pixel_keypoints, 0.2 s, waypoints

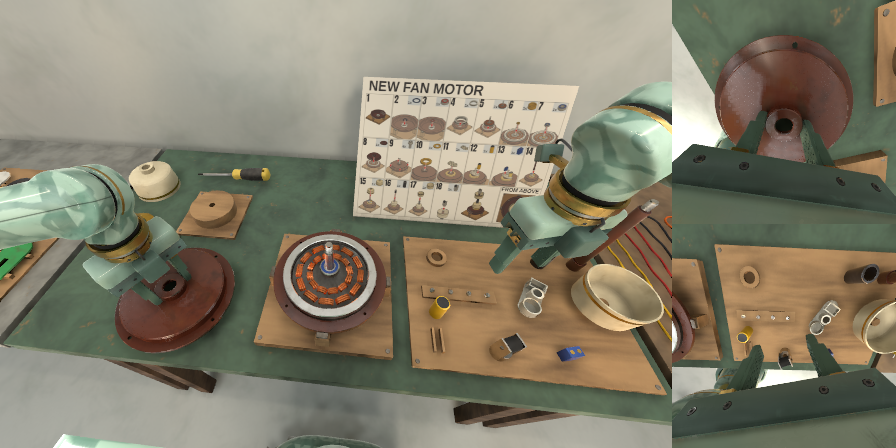R 276 55 410, 0 64 77, 99 -13 10, 60. L -291 107 478, 1 64 76, 60 -61 51, 47. Base. Head 6 50. Camera 494, 0 -64 -77

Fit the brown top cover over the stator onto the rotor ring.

R734471500 L301504432356555441326590450 B500500500 E500500
